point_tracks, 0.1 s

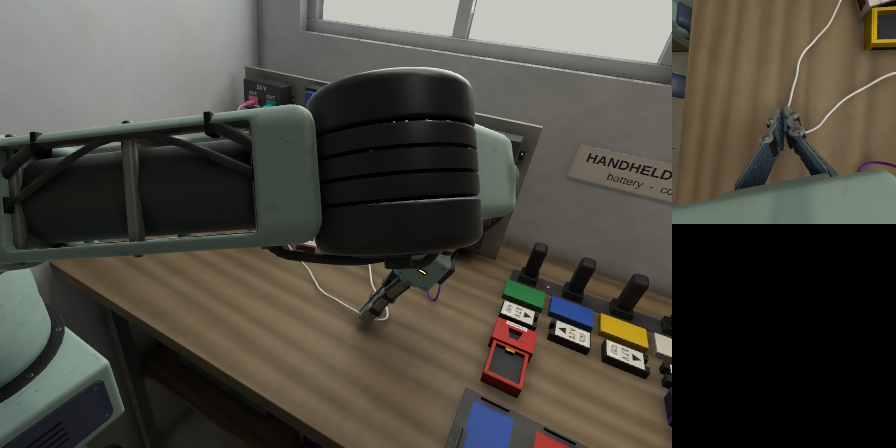R 59 149 680, -48 70 53, 23 -48 84, 2. Base. Camera 1307, 8 -85 -52
0: (409.8, 265.1, 0.616)
1: (368.2, 313.8, 0.670)
2: (370.2, 305.4, 0.689)
base: (0.000, 0.000, 0.000)

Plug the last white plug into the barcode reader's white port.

0: (399.6, 263.3, 0.626)
1: (358.4, 313.0, 0.677)
2: (363.3, 299.4, 0.708)
